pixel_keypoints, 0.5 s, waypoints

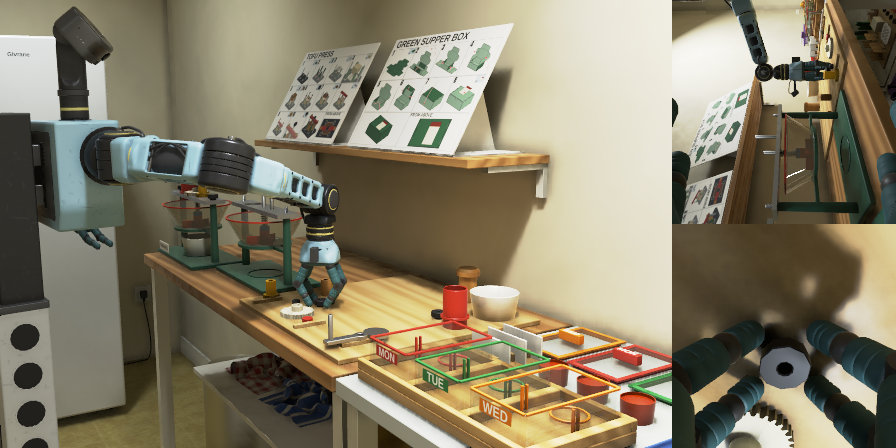R -34 164 1601, 1 99 15, 96 4 -26, 22, tips 19 -18 131, 19 20 131, -19 20 131, -19 -20 131. L -618 -11 1926, 73 7 -68, 5 99 16, 112, tips 19 66 131, 19 -66 131, -19 -66 131, -19 66 131. Base. Camera 448, -1 -99 -16

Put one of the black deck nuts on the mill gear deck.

R483531499479611498489612502t500512500i500491500m500491500r500509500 L243488500268529500263455500
